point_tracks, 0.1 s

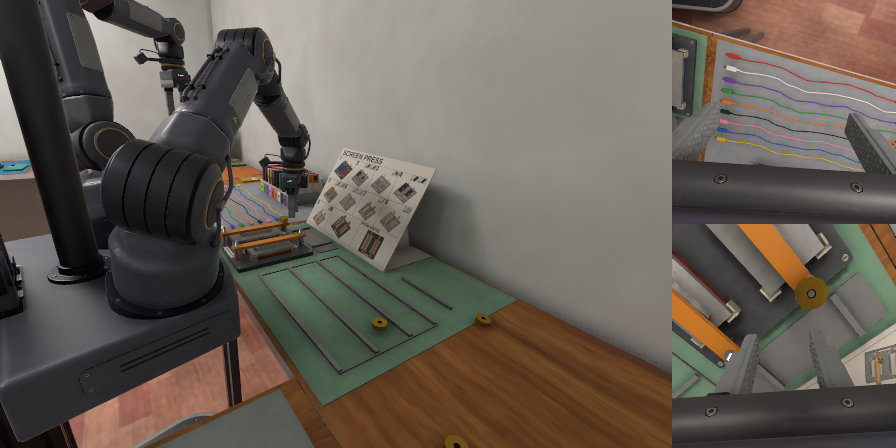R -131 -41 977, -5 93 35, 5 -35 94, 44. L -497 -350 1000, -4 94 35, -69 -28 66, 110. Base. Camera 408, 4 -94 -35
0: (292.2, 171.2, 0.935)
1: (290.5, 213.2, 0.947)
2: (294.1, 206.7, 1.007)
10: (172.2, 70.0, 0.958)
11: (170.1, 111.1, 1.043)
12: (185.2, 113.0, 0.957)
base: (0.000, 0.000, 0.000)

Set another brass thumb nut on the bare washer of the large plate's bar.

0: (306.6, 175.7, 0.901)
1: (306.2, 219.3, 0.914)
2: (305.7, 212.1, 0.973)
10: (172.3, 70.0, 0.958)
11: (170.2, 111.1, 1.043)
12: (185.3, 113.1, 0.957)
